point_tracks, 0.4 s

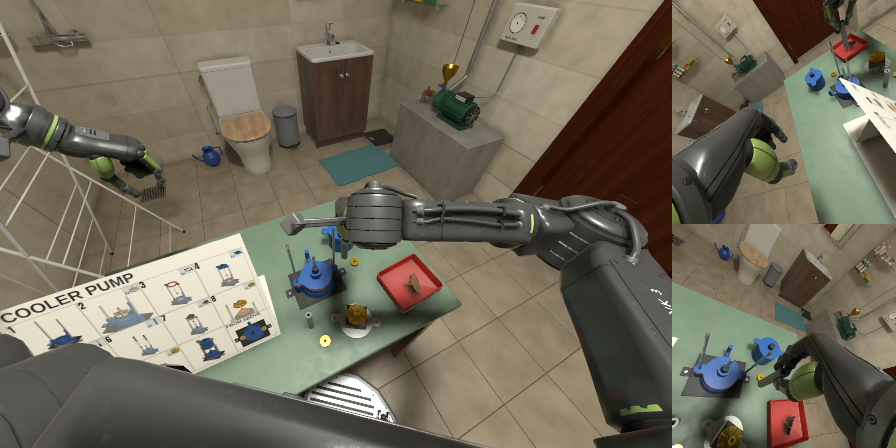R 20 27 497, -1 59 80, -8 -80 59, 6, tips 15 35 124, 24 56 126, 6 56 125, -10 43 56, -22 42 51. L -399 -77 487, 0 64 77, -82 44 -36, 17, tips 15 -24 124, 15 -70 125, 7 -43 74, -10 -41 67, -21 -39 60. Base. Head 11 50. Camera 663, 0 -64 -77
0: (347.2, 197.3, 0.401)
1: (344.7, 240.5, 0.490)
2: (343.5, 230.4, 0.505)
3: (0.015, 0.035, 0.124)
4: (0.024, 0.056, 0.126)
5: (0.006, 0.056, 0.125)
6: (-0.010, 0.043, 0.056)
7: (-0.022, 0.042, 0.051)
10: (101.6, 133.4, 0.395)
11: (135.9, 190.1, 0.480)
12: (155.7, 183.3, 0.494)
13: (0.015, -0.024, 0.124)
14: (0.015, -0.070, 0.125)
15: (0.007, -0.043, 0.074)
16: (-0.010, -0.041, 0.067)
17: (-0.021, -0.039, 0.060)
base: (0.000, 0.000, 0.000)
head: (0.196, 0.873)

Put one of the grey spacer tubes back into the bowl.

0: (297.8, 173.6, 0.351)
1: (305.1, 225.3, 0.441)
2: (307.3, 217.2, 0.453)
3: (0.017, 0.048, 0.120)
4: (0.022, 0.048, 0.123)
5: (0.006, 0.050, 0.123)
6: (-0.010, 0.044, 0.055)
7: (-0.021, 0.042, 0.051)
10: (101.6, 133.6, 0.395)
11: (136.0, 190.2, 0.481)
12: (155.7, 183.4, 0.494)
17: (-0.022, -0.039, 0.059)
head: (0.194, 0.873)
